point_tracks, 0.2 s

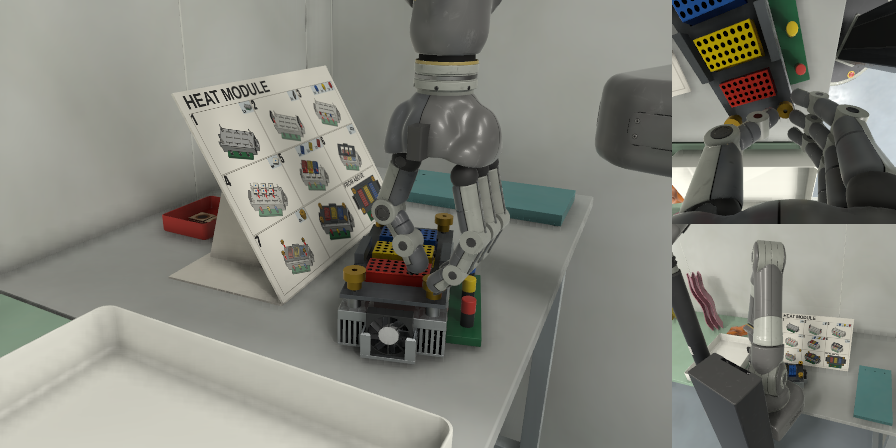R 104 37 601, 0 94 35, 84 19 -50, 13, tips 0 -19 176, 30 17 178, 0 17 178, -30 17 178. Base. Camera 361, 0 -94 -35
0: (440.1, 146.4, 0.559)
1: (418.5, 254.0, 0.609)
2: (447.6, 260.9, 0.593)
3: (0.000, -0.019, 0.176)
4: (0.030, 0.017, 0.178)
5: (0.000, 0.017, 0.178)
6: (-0.030, 0.017, 0.178)
base: (0.000, 0.000, 0.000)

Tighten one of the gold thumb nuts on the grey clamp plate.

0: (440.3, 154.0, 0.561)
1: (417.8, 261.5, 0.610)
2: (448.8, 266.5, 0.598)
3: (0.000, -0.020, 0.176)
